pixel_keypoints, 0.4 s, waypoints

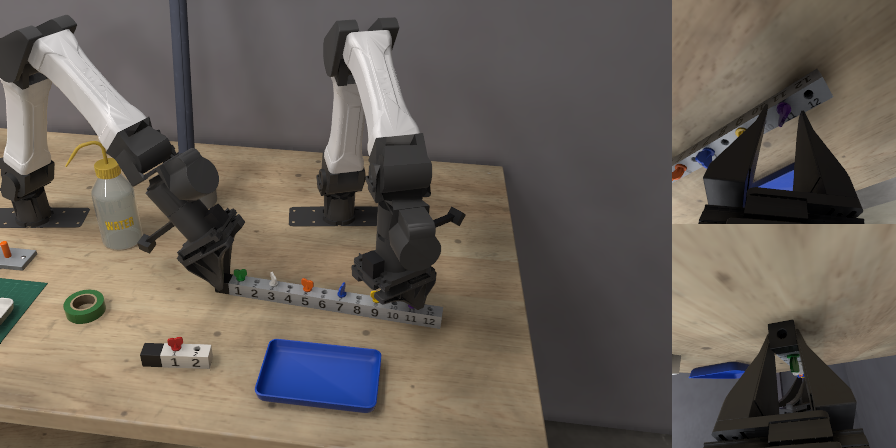R -196 94 1076, 58 74 34, 22 -55 81, 25. L 123 116 1009, 0 83 56, 53 48 -70, 32. Camera 710, 1 -82 -57

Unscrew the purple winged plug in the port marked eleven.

R337503500380591504388572496 L582515500583621500569593500
